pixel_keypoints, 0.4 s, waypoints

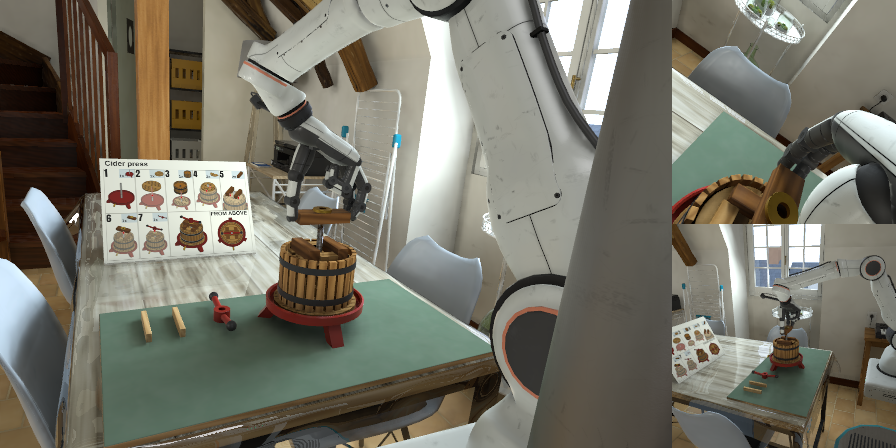R -26 -27 912, -8 96 27, 89 -5 46, 107, tips 21 1 177, 34 129 178, 9 129 178, -15 60 80, -31 59 72. Base. Camera 463, 9 -96 -25

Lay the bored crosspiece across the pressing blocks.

R490412508460501512509496504t501518501i500492500m500491499r500500500l501500500
